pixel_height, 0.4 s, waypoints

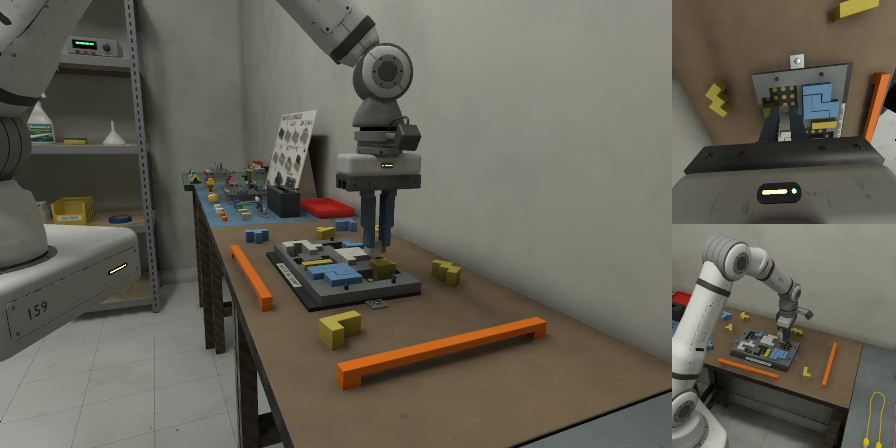R 62 145 550, 1 100 0, -93 1 -36, 14. Camera 221, 0 22 98, 100 -2 0

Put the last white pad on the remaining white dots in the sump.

R314227075500498500496
